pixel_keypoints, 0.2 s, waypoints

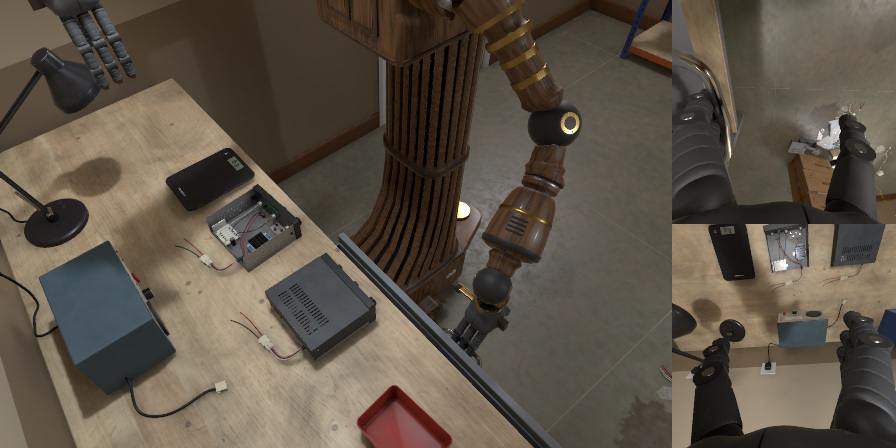R -395 -282 832, 8 64 76, 59 58 -55, 126, tips 0 -75 145, 23 74 147, 0 74 147, -23 74 147. L 354 255 1191, 16 56 81, 79 -57 23, 126, tips 0 76 145, 23 -78 144, 0 -77 145, -23 -79 144. Camera 1147, -8 -64 -76

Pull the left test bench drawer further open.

R232142500252222500281273500 L668606516683610515640664517t500499500i500507503m500504502r500507503
